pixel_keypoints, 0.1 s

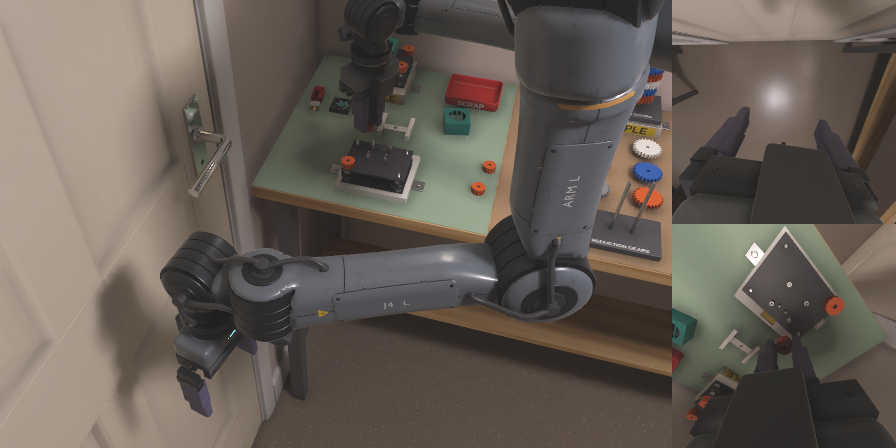R 58 -187 1234, 0 69 73, -79 45 -42, 24. L -146 196 893, 0 69 72, 47 -64 61, 94. Base. Camera 852, 0 -69 -72

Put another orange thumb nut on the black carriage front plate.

R528264490532341491519356489 L376641500
